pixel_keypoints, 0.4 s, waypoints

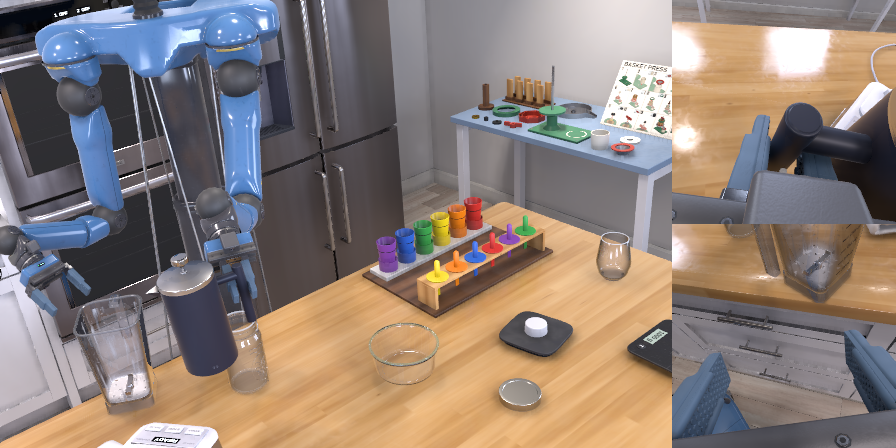R -660 186 1785, 74 65 -16, -52 41 -75, 94. L -177 131 1392, 35 77 -54, -93 23 -28, 25. Base. Camera 1049, -11 -89 -44

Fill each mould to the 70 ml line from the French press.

R202562501252593501216627501 L356496507354570507365568500 B500500500
